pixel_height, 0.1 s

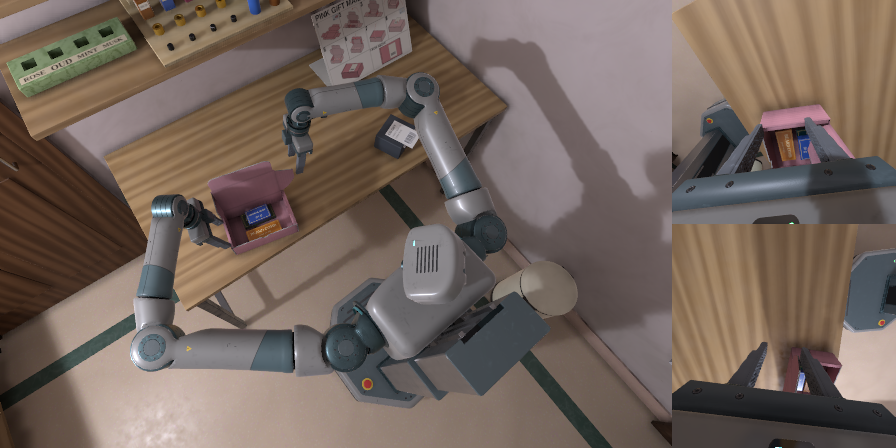R -122 1042 653, -13 99 -5, 40 0 -92, 61. L -355 1110 422, 24 97 10, -39 1 92, 76. Base. Camera 1205, 1 92 38, 100 -1 0

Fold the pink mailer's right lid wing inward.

R291159162502486500500 L222234082 B500500500
